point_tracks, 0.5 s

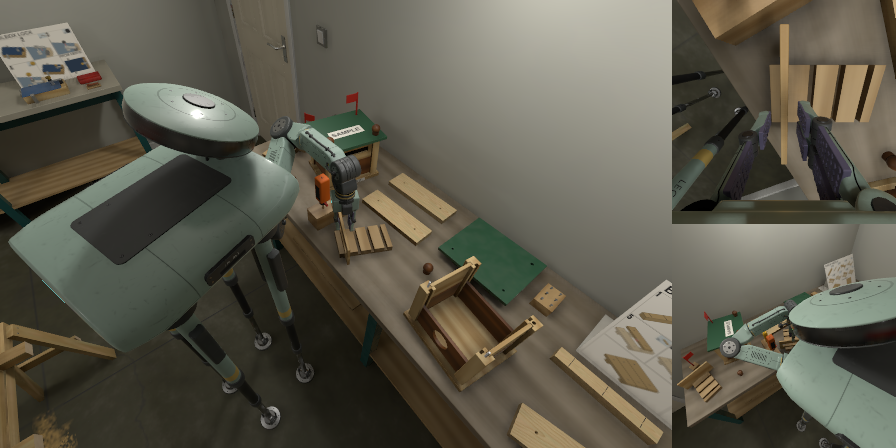R 28 1 1084, 0 64 77, 99 -13 11, 32. Base. Camera 957, 0 -65 -76
0: (343.8, 199.0, 0.992)
1: (335.9, 224.3, 1.081)
2: (350.4, 222.3, 1.086)
base: (0.000, 0.000, 0.000)

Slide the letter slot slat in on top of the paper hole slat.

0: (344.3, 204.1, 1.006)
1: (336.3, 228.6, 1.095)
2: (350.7, 226.7, 1.101)
